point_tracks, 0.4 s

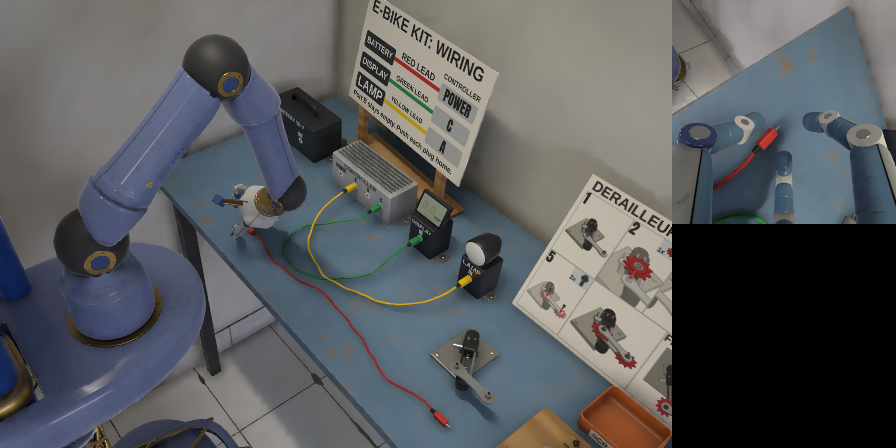R -201 -17 1468, -44 17 88, 47 -79 39, 44, tips 0 -30 147, 25 15 147, -26 15 147. Base. Camera 1882, 1 -73 -68
0: (261.9, 204.4, 1.362)
1: (235.4, 226.8, 1.456)
2: (250.6, 203.8, 1.480)
3: (0.000, -0.030, 0.147)
4: (0.025, 0.015, 0.147)
5: (-0.026, 0.015, 0.147)
base: (0.000, 0.000, 0.000)

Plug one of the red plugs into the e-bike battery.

0: (268.4, 211.9, 1.383)
1: (244.2, 230.1, 1.480)
2: (253.8, 215.2, 1.497)
3: (0.000, -0.021, 0.146)
4: (0.017, 0.010, 0.145)
5: (-0.017, 0.010, 0.145)
